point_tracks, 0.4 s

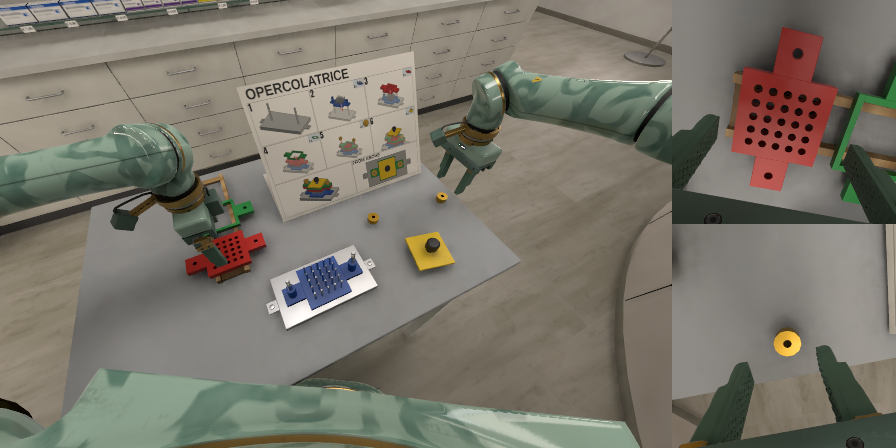R 279 -105 589, 0 59 81, -44 -73 53, 52. L -244 30 492, -1 58 81, -42 -74 53, 100. Base. Camera 497, 0 -58 -81
0: (473.1, 136.4, 0.492)
1: (460.5, 189.5, 0.570)
2: (440.3, 170.6, 0.608)
10: (184.8, 198.1, 0.395)
11: (209.6, 216.0, 0.524)
12: (219.4, 262.1, 0.461)
base: (0.000, 0.000, 0.000)

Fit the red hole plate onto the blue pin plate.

0: (473.1, 136.4, 0.492)
1: (460.5, 189.4, 0.571)
2: (440.3, 170.6, 0.608)
10: (198.2, 214.4, 0.428)
11: (218.2, 227.6, 0.557)
12: (228.8, 271.8, 0.494)
